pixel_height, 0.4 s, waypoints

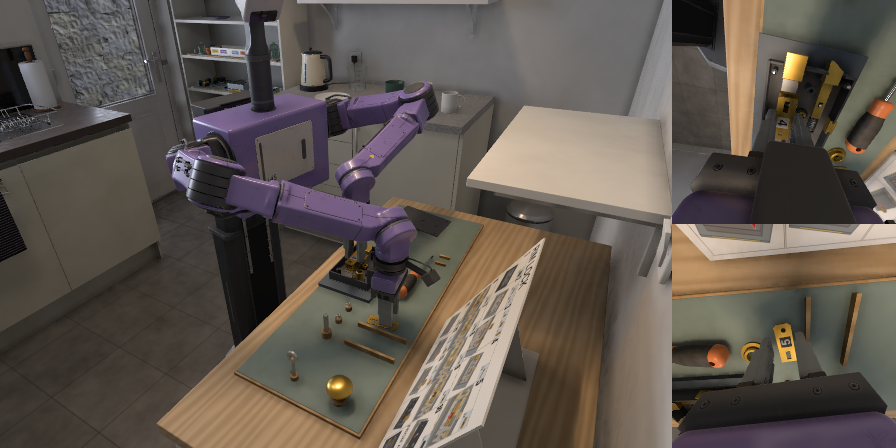R 95 637 712, 0 100 0, -42 0 -91, 32. L 32 618 915, 0 100 0, 86 0 -51, 24. Base. Camera 679, -1 50 87, 100 3 0

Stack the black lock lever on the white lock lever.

R388313042 L354255056500500500490 B500500500
